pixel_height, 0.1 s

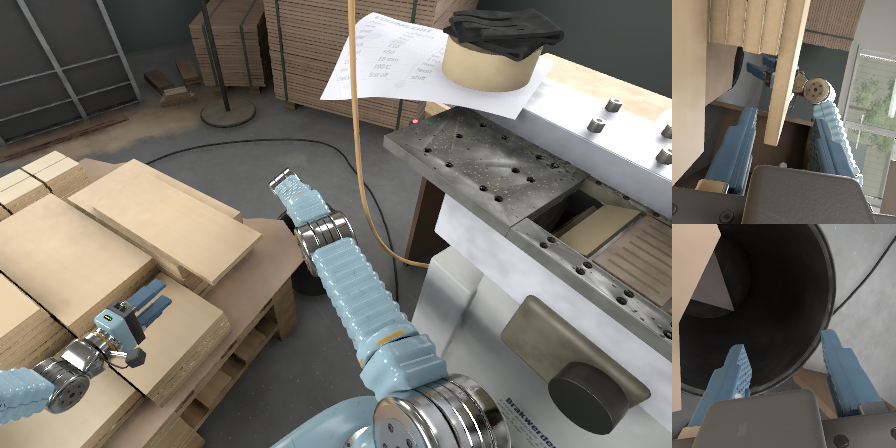R -85 800 806, 18 87 46, 19 -49 85, 60. L -375 667 422, 45 13 89, 7 -99 11, 44. Camera 871, 0 73 69, 100 0 0

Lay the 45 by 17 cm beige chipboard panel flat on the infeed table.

R307211071 L171285188510493494500
